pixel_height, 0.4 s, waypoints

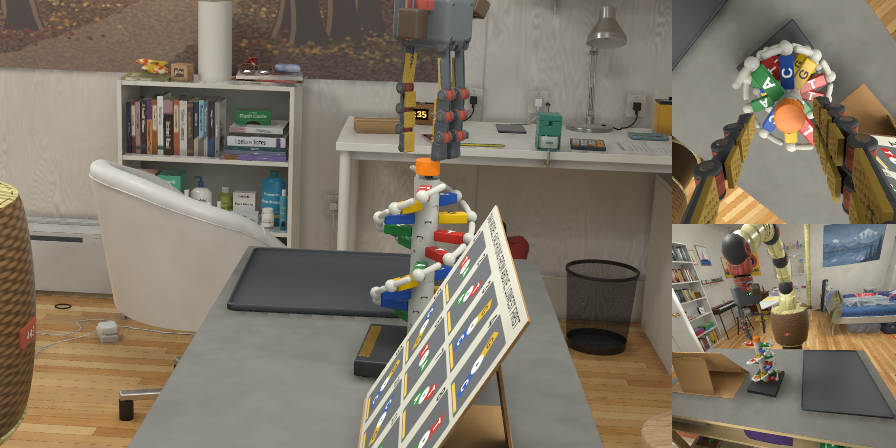R 121 229 1398, 0 100 0, 69 0 -72, 53. Camera 527, 1 24 97, 100 -3 0

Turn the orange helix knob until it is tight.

R368102342500472500500
